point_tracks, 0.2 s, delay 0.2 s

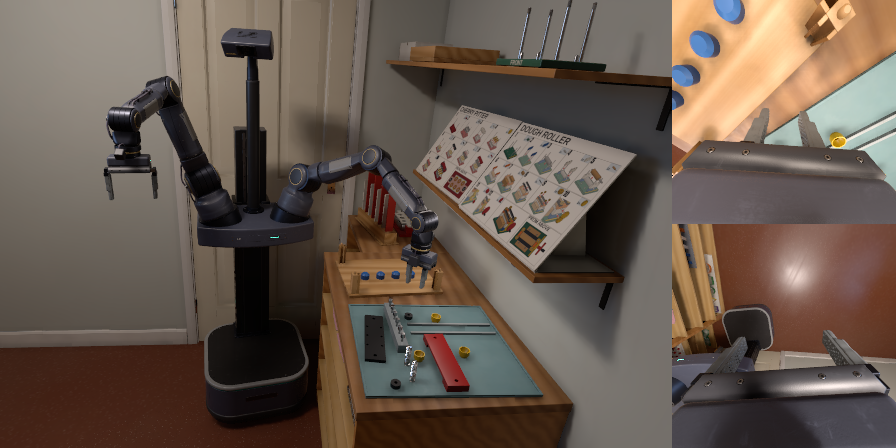R -612 -88 1258, -7 93 37, -96 5 -29, 110. L 273 200 1435, -6 93 37, 79 27 -55, 42. Base. Camera 772, 7 -93 -37
0: (128.0, 154.7, 1.214)
1: (155.9, 193.3, 1.277)
2: (108.8, 194.5, 1.240)
10: (419.1, 249.5, 1.391)
11: (422.3, 284.1, 1.418)
12: (406.4, 277.8, 1.452)
base: (0.000, 0.000, 0.000)

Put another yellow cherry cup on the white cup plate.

0: (128.4, 154.1, 1.217)
1: (156.3, 192.6, 1.280)
2: (109.2, 193.8, 1.242)
10: (419.1, 248.8, 1.392)
11: (422.4, 283.5, 1.419)
12: (406.4, 277.2, 1.453)
base: (0.034, -0.006, -0.002)
